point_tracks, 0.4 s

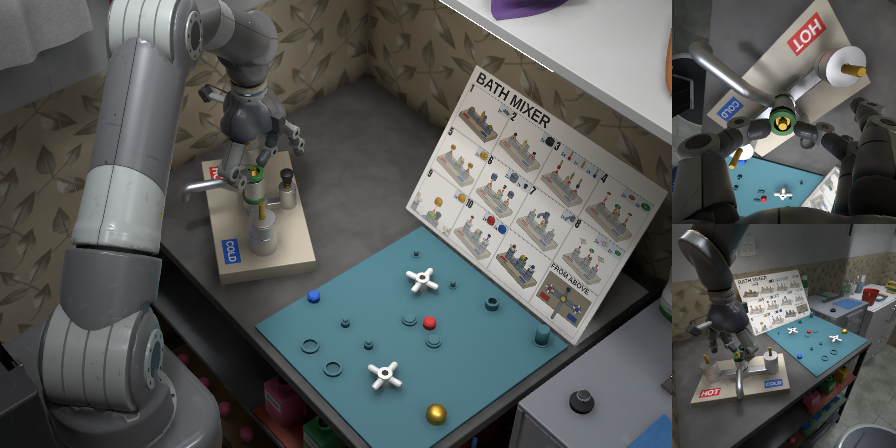R -145 -94 1826, -1 71 71, 54 -59 60, 27, tips 0 -28 158, 30 95 176, 0 22 160, -30 95 176. Base. Camera 1343, 0 -71 -71
0: (250.0, 117.2, 1.741)
1: (245.7, 177.4, 1.812)
2: (261.3, 162.5, 1.840)
3: (0.000, -0.028, 0.158)
4: (0.030, 0.095, 0.176)
5: (0.000, 0.022, 0.160)
6: (-0.030, 0.095, 0.176)
base: (0.000, 0.000, 0.000)

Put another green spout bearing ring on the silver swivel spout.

0: (250.7, 120.5, 1.747)
1: (248.9, 178.0, 1.822)
2: (259.5, 167.8, 1.841)
3: (0.000, -0.024, 0.156)
4: (0.030, 0.094, 0.176)
5: (0.000, 0.017, 0.158)
